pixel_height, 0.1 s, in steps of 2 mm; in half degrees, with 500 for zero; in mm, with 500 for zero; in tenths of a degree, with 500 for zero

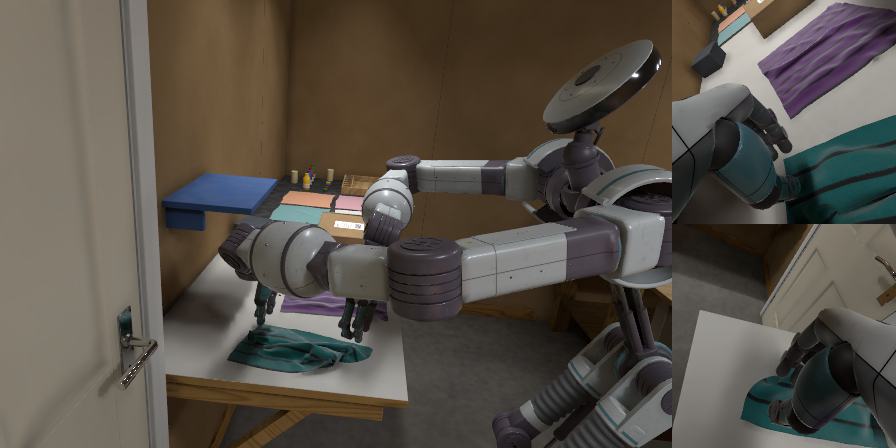R 104 602 1006, -1 100 -1, -51 -1 -86, 32, tips 21 32 153, 30 84 155, 6 85 154. L -142 610 1075, 0 100 0, -10 0 -99, 32, tips 21 -32 154, 30 -84 155, 6 -84 154. Base. Camera 1509, 2 32 95, 100 -7 0

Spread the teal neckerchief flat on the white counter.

R360330452500495499501t500499500i499500500m500500500 L263311448499507500499t500500500i500500500m500500500 B500500500
